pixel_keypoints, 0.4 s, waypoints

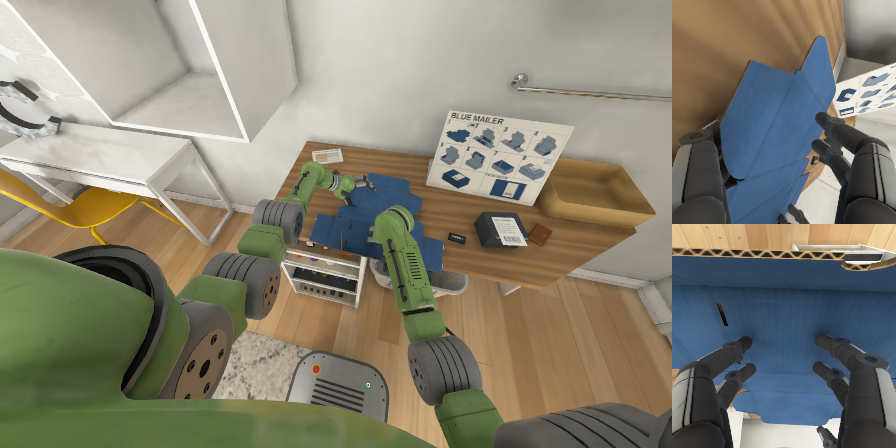R 177 56 805, 13 22 97, -97 -16 16, 69, tips 18 -43 146, 18 43 147, -18 43 147, -18 -43 147. L 117 -122 918, 79 18 59, 56 -60 -57, 70, tips 18 43 147, 18 -43 147, -18 -42 146, -18 42 147. Base. Camera 723, -3 -59 -81

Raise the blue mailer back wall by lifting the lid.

R550520528560531524534524525t500499500i500500500m500500500r500500500 L505442498t500499499i500501500m500500501r500500500 B500500500
